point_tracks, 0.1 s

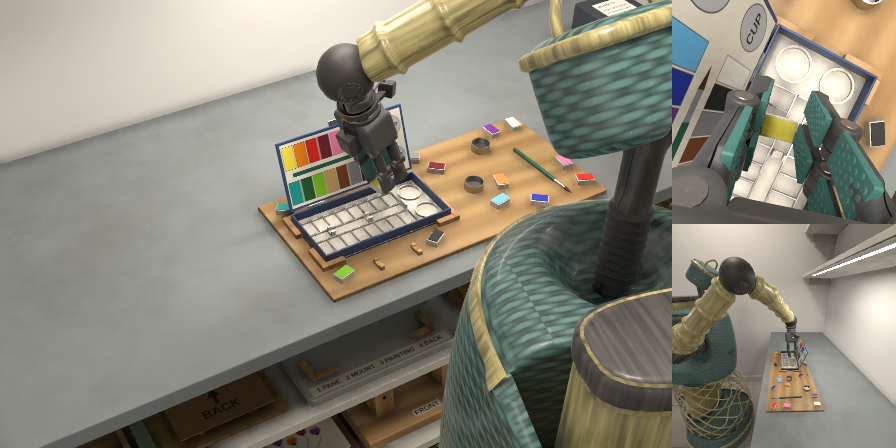R 79 -86 1632, 28 57 77, 63 49 -60, 29. Camera 1827, -1 -77 -64
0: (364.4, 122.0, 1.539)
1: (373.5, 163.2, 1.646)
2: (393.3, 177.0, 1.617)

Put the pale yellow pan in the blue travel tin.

0: (332.9, 130.1, 1.522)
1: (347.1, 173.1, 1.625)
2: (361.5, 185.4, 1.601)
